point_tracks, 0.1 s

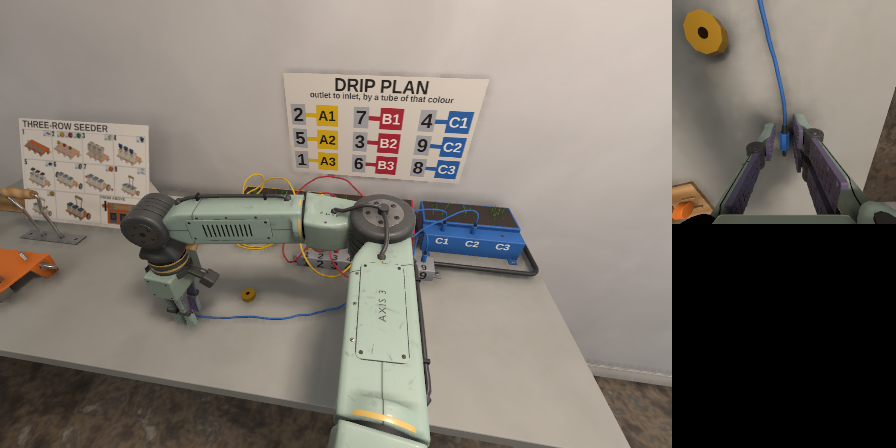R -311 185 624, -7 78 63, -19 60 -77, 21. Base. Head 9 38. Camera 550, 0 -79 -62
0: (174.0, 271.9, 0.549)
1: (194.7, 301.8, 0.640)
2: (183.5, 318.0, 0.608)
base: (0.000, 0.000, 0.000)
head: (0.159, 0.665)

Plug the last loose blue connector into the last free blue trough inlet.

0: (174.3, 272.7, 0.550)
1: (192.2, 306.3, 0.633)
2: (186.7, 314.3, 0.617)
